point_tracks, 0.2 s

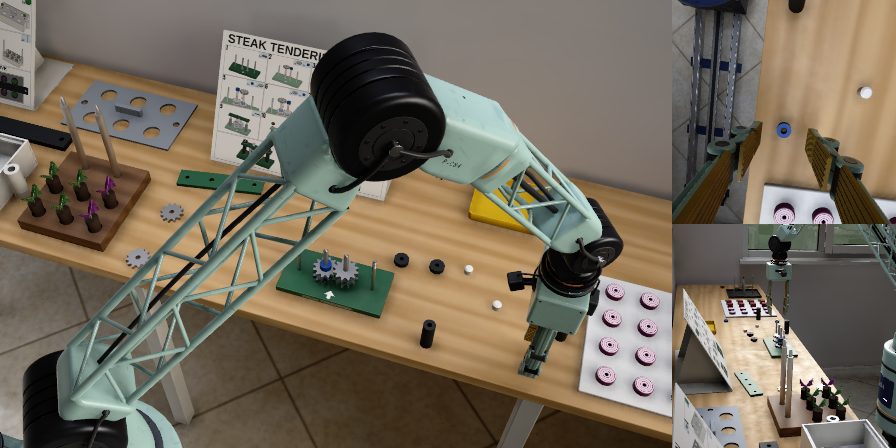R 359 231 1368, -2 63 78, 31 -73 61, 63. Base. Camera 1265, 1 -64 -77
0: (547.6, 314.0, 1.275)
1: (528.1, 368.6, 1.343)
2: (535.1, 330.7, 1.393)
base: (0.000, 0.000, 0.000)

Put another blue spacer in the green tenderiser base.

0: (545.9, 316.1, 1.279)
1: (527.6, 370.8, 1.346)
2: (534.6, 332.9, 1.397)
